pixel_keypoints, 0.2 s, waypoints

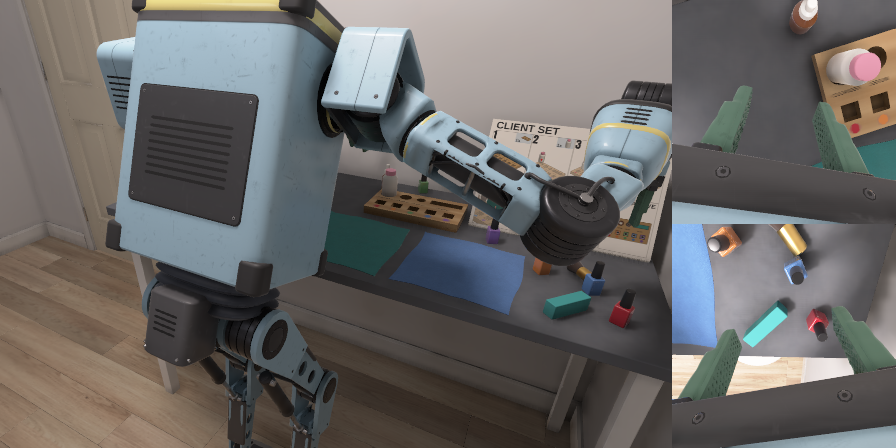R 515 -14 776, -1 89 45, 98 10 -18, 80. L 70 -241 1248, 26 76 59, 55 38 -74, 54. Base. Camera 1314, 1 -89 -45

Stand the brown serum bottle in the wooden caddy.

R790396500741484500798491500 L525333516541389520527381513 B500500500
